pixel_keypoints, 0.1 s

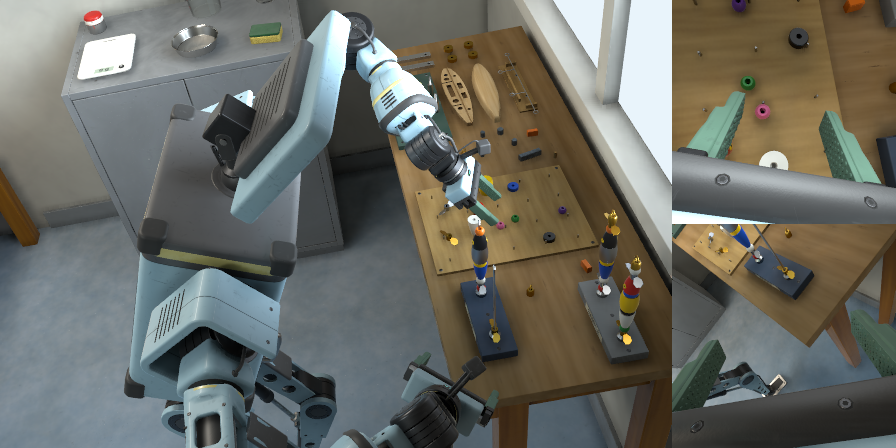R 195 247 1224, 37 -13 92, 85 45 -27, 110. L 338 -36 1652, 72 57 39, -22 72 -66, 66. Base. Camera 2126, -15 -70 -70

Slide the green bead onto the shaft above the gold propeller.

R602768500 L628411514661482513665441512 B500500500
